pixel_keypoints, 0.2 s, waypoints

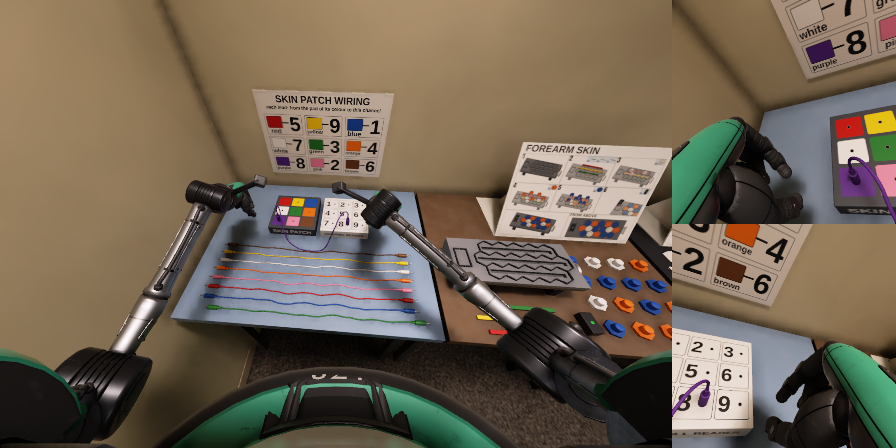R 105 -20 658, -11 48 87, 49 -74 46, 7, tips 15 31 124, 16 63 125, 6 43 73, -10 41 63, -21 39 59. L -254 -45 676, 14 50 85, 35 78 -52, 8, tips 16 -31 124, 16 -63 125, 6 -45 71, -10 -39 64, -21 -39 59. Base. Head 0 49. Camera 617, 0 -64 -77

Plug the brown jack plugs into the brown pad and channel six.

R545453493543498486545490480t500501500i500500500m500500501r500500501l500500500 L395441490406490483406474490t499500500i501500500m501500501r500500501l500500501 E500500
